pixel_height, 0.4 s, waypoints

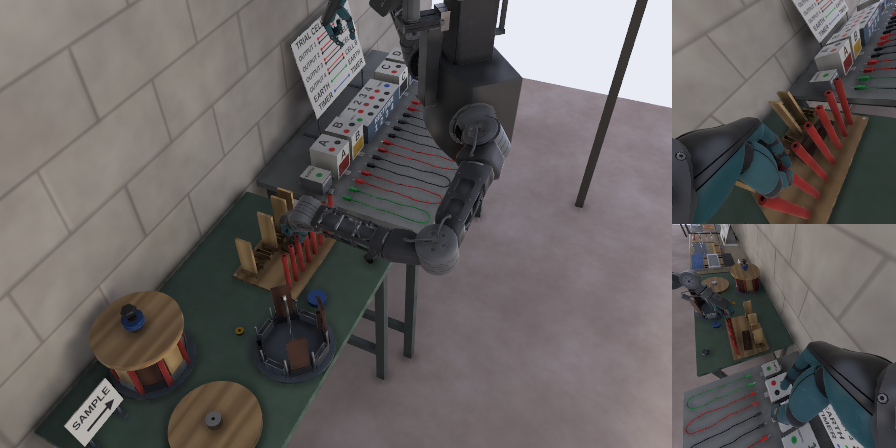R -25 937 1735, 44 88 -17, -88 38 -29, 13, tips 15 27 125, 15 66 126, 6 43 74, -10 40 66. L -185 1284 1219, 0 100 0, 54 0 -84, 4, tips 17 -41 121, 22 -58 122, 3 -62 124, -10 -40 66. Base. Camera 1434, -4 71 70, 100 6 0

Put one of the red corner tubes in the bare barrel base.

R345038496t500500500i500500500m500500499r500500500 L297226202500502500496t500492497i500502499m500505498r500500500
